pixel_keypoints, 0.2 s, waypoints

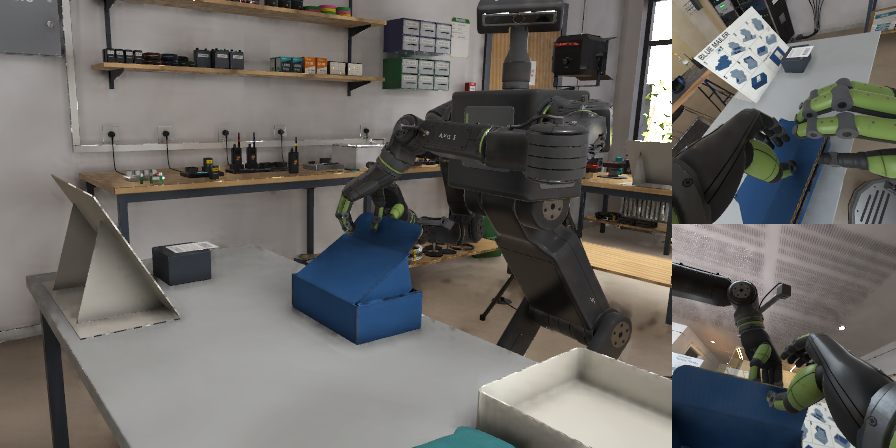R 85 -40 1230, -53 24 -81, -19 -97 -16, 56, tips 18 13 124, 21 84 126, 4 85 125, -12 85 121, -28 87 109. L 57 2 1193, 5 92 39, 99 -1 -11, 30, tips 14 -25 125, 21 -70 126, 4 -70 125, -12 -71 122, -27 -73 109. Base. Camera 1202, 1 -98 -20

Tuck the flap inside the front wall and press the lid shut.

R562458500540492499536453501t499505500i500501500m500500500r500501500l500500500 L523424498540503501513504502t501507501i500500500m500500500r500500500l500500500 B500500500
